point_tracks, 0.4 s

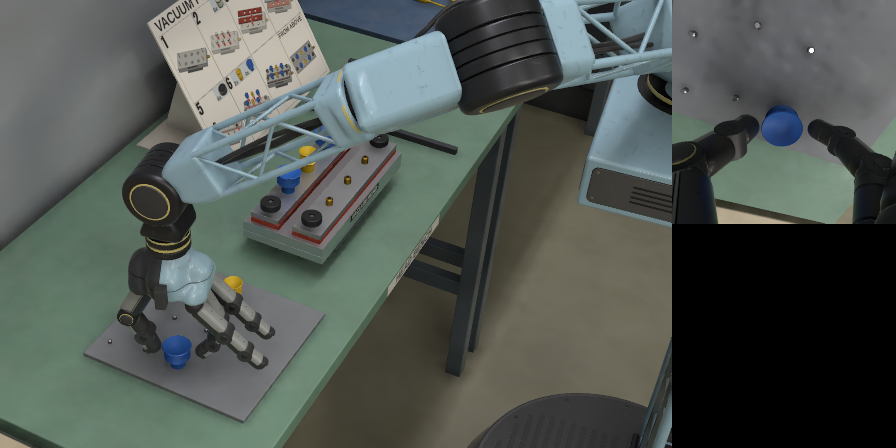R -225 168 1545, -2 79 61, 99 9 -8, 49, tips 0 -38 176, 30 122 159, 0 35 178, -30 122 159. Base. Camera 1144, 5 -78 -62
0: (171.0, 277.4, 1.471)
1: (153.1, 339.2, 1.547)
2: (200.8, 343.9, 1.542)
3: (0.000, -0.038, 0.176)
4: (0.030, 0.122, 0.159)
5: (0.000, 0.035, 0.178)
6: (-0.030, 0.122, 0.159)
base: (0.000, 0.000, 0.000)

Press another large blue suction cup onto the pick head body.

0: (171.6, 284.1, 1.480)
1: (153.7, 345.2, 1.556)
2: (200.9, 350.0, 1.551)
4: (0.030, 0.126, 0.156)
6: (-0.030, 0.126, 0.156)
